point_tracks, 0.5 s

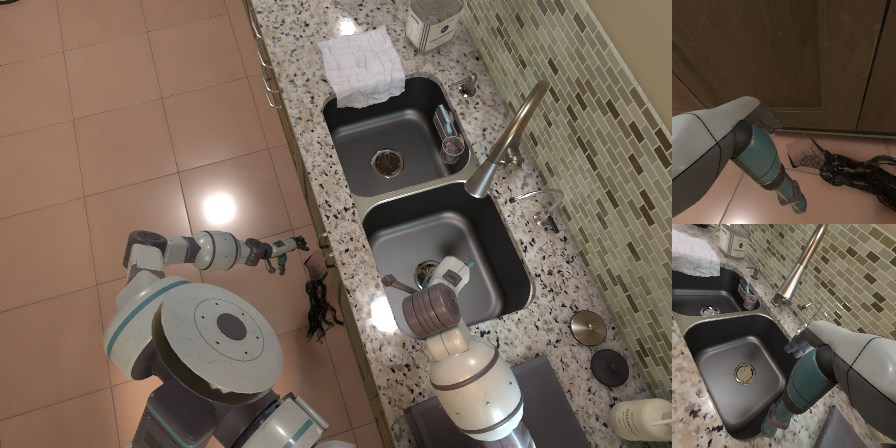R 234 147 1191, -1 37 93, 67 -69 28, 119, tips 21 -14 152, 30 130 154, 6 130 155. L -176 148 2155, 22 51 84, -67 70 -25, 119, tips 22 14 152, 30 -130 154, 6 -130 154. Camera 2255, 1 -37 -93
0: (448.0, 272.2, 1.079)
1: (418.2, 309.4, 1.171)
2: (455.5, 265.7, 1.210)
3: (0.021, -0.014, 0.152)
4: (0.030, 0.130, 0.154)
5: (0.006, 0.130, 0.155)
10: (284.0, 244.9, 2.055)
11: (281.0, 270.7, 2.137)
12: (304.0, 246.6, 2.173)
13: (0.022, 0.014, 0.152)
14: (0.030, -0.130, 0.154)
15: (0.006, -0.130, 0.154)

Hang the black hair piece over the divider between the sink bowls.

0: (448.2, 272.1, 1.078)
1: (418.3, 309.3, 1.170)
2: (455.6, 265.5, 1.209)
10: (284.3, 247.3, 2.078)
11: (281.4, 272.6, 2.161)
12: (304.1, 248.7, 2.196)
